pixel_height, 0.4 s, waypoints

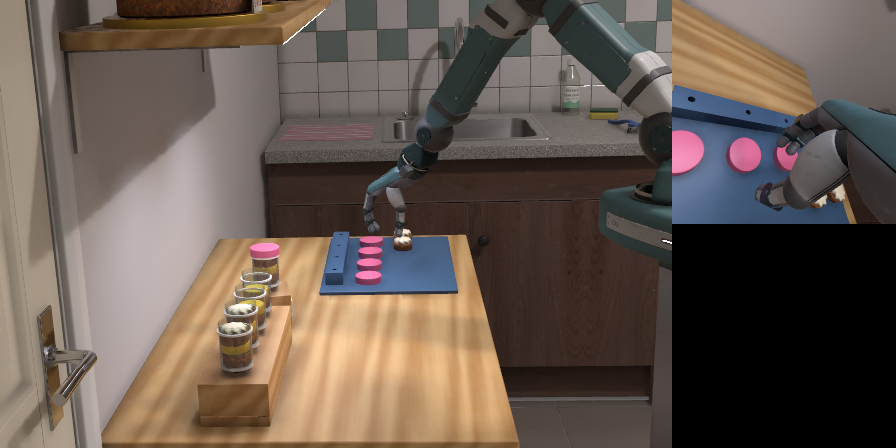R 84 551 1980, 0 100 -1, -77 0 64, 50, tips 15 14 125, 21 79 126, 4 80 126. Base. Camera 643, -1 26 96, 100 3 0

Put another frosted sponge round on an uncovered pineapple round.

R401228054501521500499t500499500i500501500m500501500 B500500500
